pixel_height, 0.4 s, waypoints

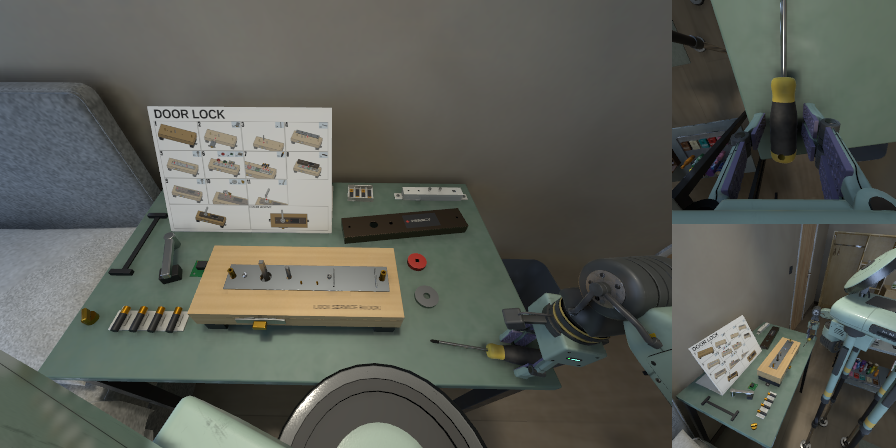R 333 516 147, 0 100 0, 19 0 98, 46. Base. Head 22 48. Camera 537, 0 74 67, 100 0 0

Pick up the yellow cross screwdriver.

R519353020500500499460 B500500500 E499500
